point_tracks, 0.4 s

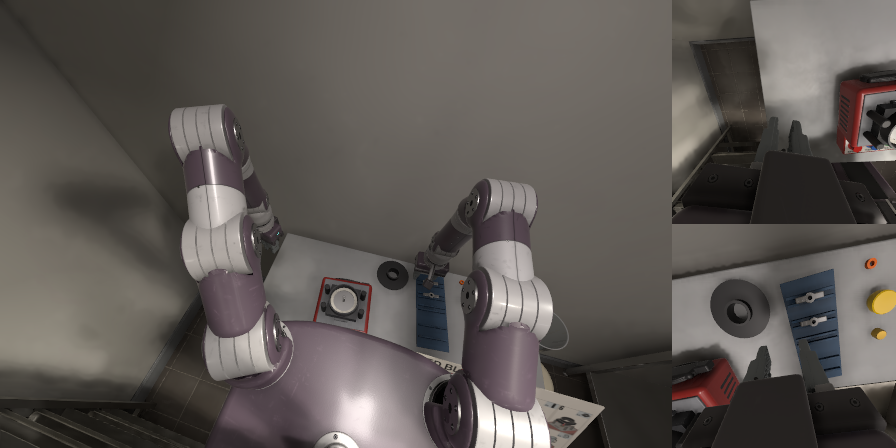R 301 182 884, 0 57 82, 97 20 -14, 40. L -209 73 829, 0 59 81, 87 40 -29, 17. Base. Camera 965, 0 -59 -81
0: (432.7, 259.9, 0.785)
1: (413.1, 273.4, 0.888)
2: (430.8, 277.4, 0.879)
10: (262.2, 223.8, 0.732)
11: (275.2, 248.0, 0.823)
12: (266.1, 243.0, 0.834)
base: (0.000, 0.000, 0.000)

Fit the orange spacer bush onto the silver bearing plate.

0: (458.9, 262.5, 0.828)
1: (437.7, 274.2, 0.933)
2: (454.7, 278.4, 0.923)
10: (262.2, 223.8, 0.732)
11: (275.2, 248.0, 0.823)
12: (266.1, 243.1, 0.834)
